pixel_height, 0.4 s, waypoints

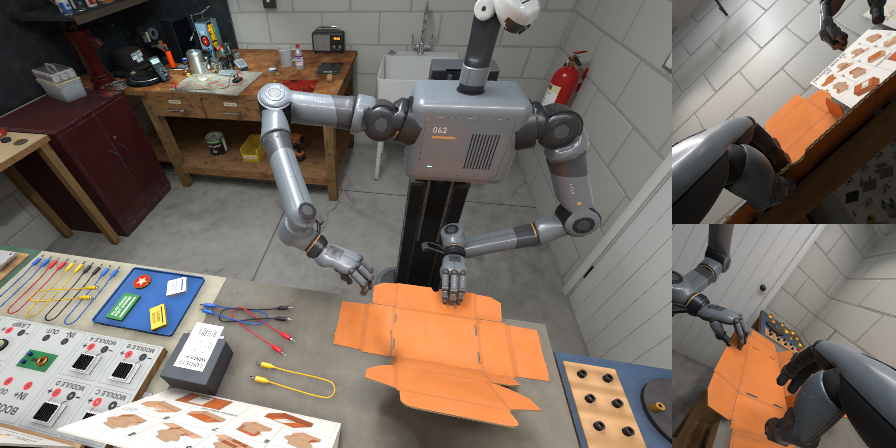R 28 709 502, 33 93 -17, 82 -37 -43, 42, tips 16 17 123, 26 75 125, 6 76 125, -15 76 121. L 283 811 504, -14 61 -78, 20 79 58, 0, tips 17 -38 123, 24 -53 124, 6 -52 125, -13 -49 122. Base. Camera 831, -3 70 71, 100 4 0

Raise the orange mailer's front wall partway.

R357280122t500500500i500500500m500500500r500500500 L447298028532500496500t506467483i498519491m500512494r501508496 B500500500
